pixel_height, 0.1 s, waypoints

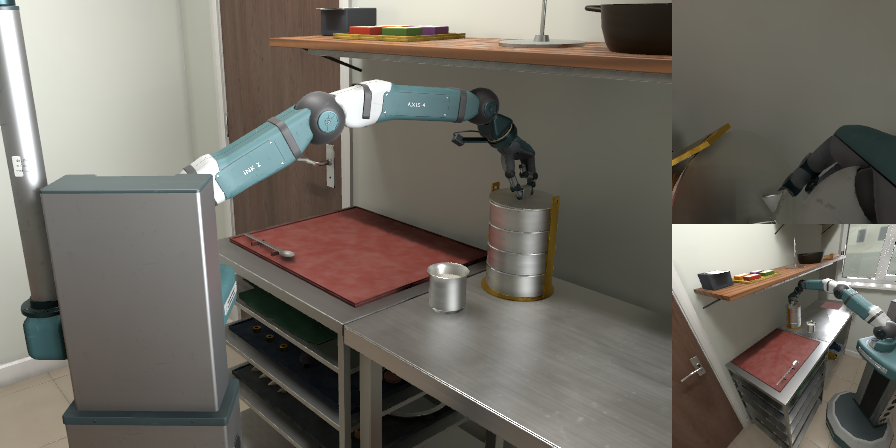R 415 403 1410, 20 97 -17, 77 -5 64, 13, tips 15 28 124, 16 68 125, 7 45 63. Base. Camera 636, -1 32 95, 100 2 0

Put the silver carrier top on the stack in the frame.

R524189236499499500487t503512497i502488497m500499501 B500500500
